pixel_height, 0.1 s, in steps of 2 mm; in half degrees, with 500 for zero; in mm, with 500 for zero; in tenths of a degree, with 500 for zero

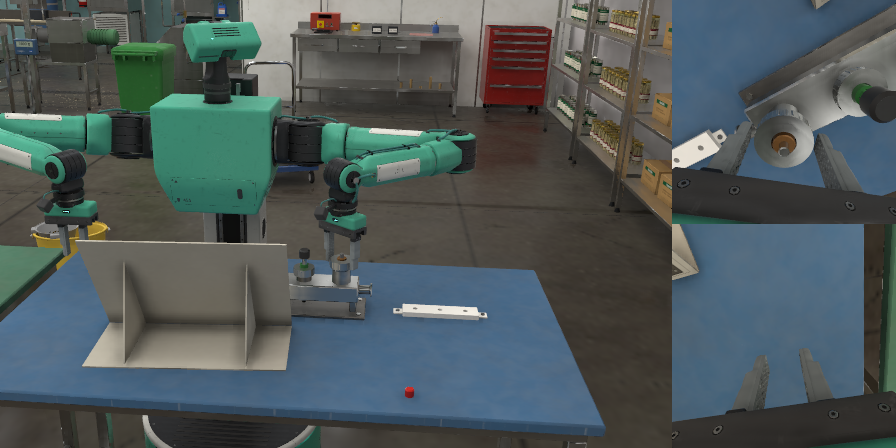R -614 662 1593, 1 100 0, -100 1 8, 33. L 25 664 1564, 0 100 -1, -73 1 68, 67. Base. Camera 1634, 1 34 94, 100 -2 0

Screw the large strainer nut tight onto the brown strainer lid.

R075249486 L341259485500440501500 B500500500
